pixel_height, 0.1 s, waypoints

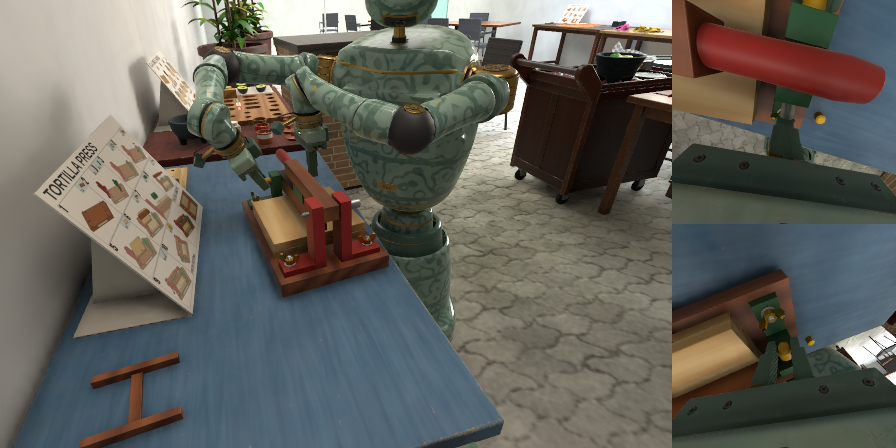R -192 389 870, 36 85 39, -38 -25 89, 19. L -71 388 922, 3 100 0, -38 1 93, 0. Base. Camera 483, -2 51 86, 100 3 0

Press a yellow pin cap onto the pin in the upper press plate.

R263180094501501498481 L310171095499500502500 B500500500
